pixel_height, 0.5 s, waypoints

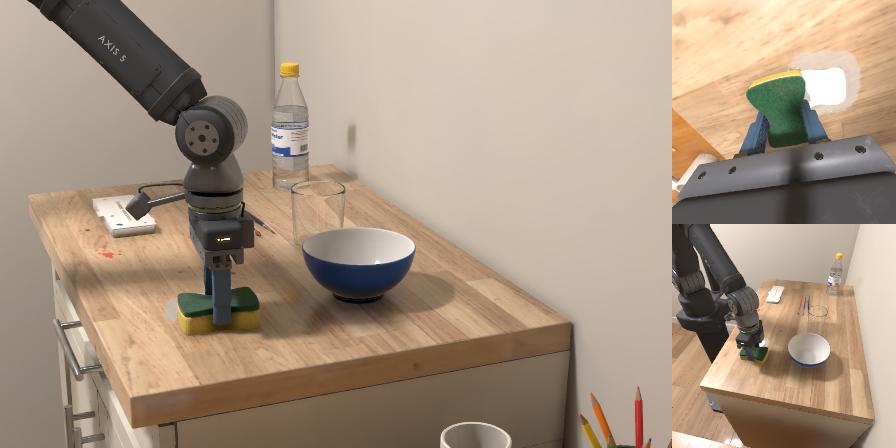R -143 536 1283, 0 100 0, -28 0 96, 45. Camera 559, 0 32 95, 100 -1 0

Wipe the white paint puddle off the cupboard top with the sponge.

R215294036500501500498
